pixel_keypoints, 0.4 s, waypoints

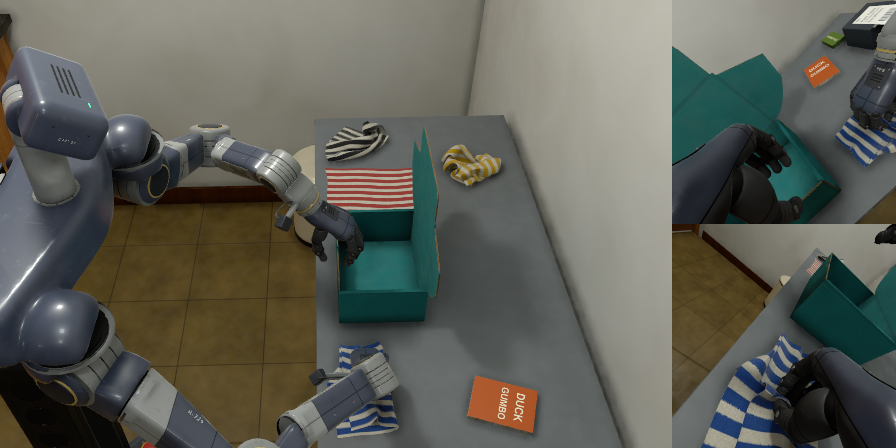R 51 340 1426, 0 72 69, -2 -69 72, 2, tips 16 44 120, 21 59 123, 4 62 123, -13 61 122, -28 63 109. L 0 71 1442, 0 72 69, -99 -11 11, 36, tips 15 -21 124, 21 -72 125, 4 -72 125, -13 -73 122, -28 -75 109. Base. Camera 2044, 0 -72 -69

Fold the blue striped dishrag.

R524692501522747503523738499t503524488i499486495m500492498r500498500l500497500 L499487500t500500500i500499501m500500500r500499500l500499500 B500500500
